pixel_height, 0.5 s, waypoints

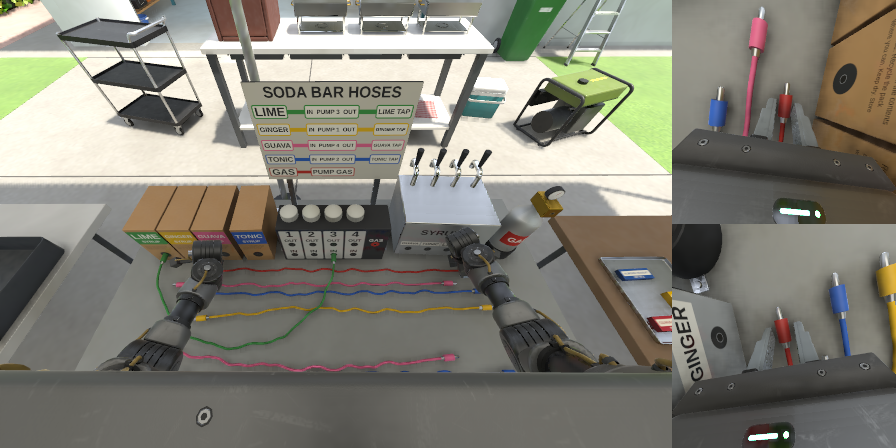R 457 808 377, 41 91 0, -1 1 -100, 28. L -453 803 371, -42 90 14, 2 -14 99, 23. Base. Head 0 54. Camera 823, 0 81 58, 100 0 0

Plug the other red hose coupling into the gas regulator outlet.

R463270013500500500472 L206272015488500500477 B500500500
